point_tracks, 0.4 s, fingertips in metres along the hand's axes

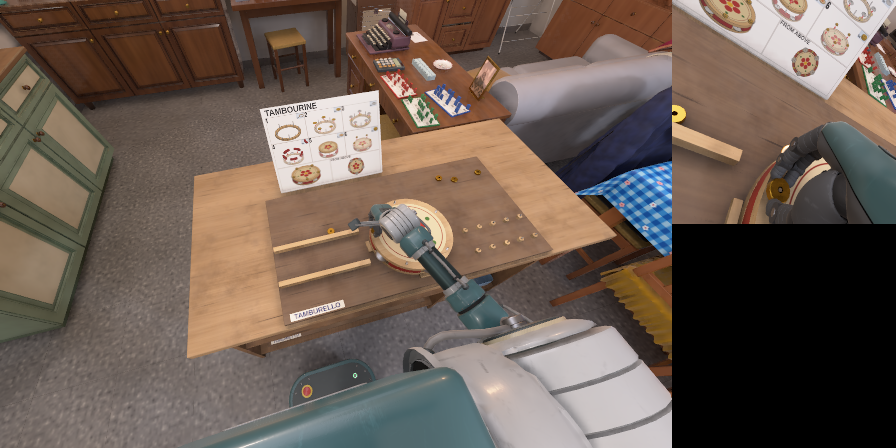R 124 18 799, -1 54 84, -5 -84 54, 17, tips 14 31 124, 24 62 125, 6 64 125, -10 43 56, -22 42 51. Base. Camera 762, 0 -54 -84
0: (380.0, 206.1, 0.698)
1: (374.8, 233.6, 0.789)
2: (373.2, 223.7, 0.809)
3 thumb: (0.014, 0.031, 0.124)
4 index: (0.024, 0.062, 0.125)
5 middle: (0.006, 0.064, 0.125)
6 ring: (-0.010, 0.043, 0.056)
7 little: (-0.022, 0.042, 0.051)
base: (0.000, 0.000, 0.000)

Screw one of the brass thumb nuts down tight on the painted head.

0: (379.1, 206.5, 0.699)
1: (372.8, 231.5, 0.795)
2: (374.6, 226.0, 0.806)
3 thumb: (0.016, 0.048, 0.119)
4 index: (0.023, 0.056, 0.123)
5 middle: (0.006, 0.054, 0.121)
6 ring: (-0.011, 0.042, 0.056)
7 little: (-0.021, 0.041, 0.051)
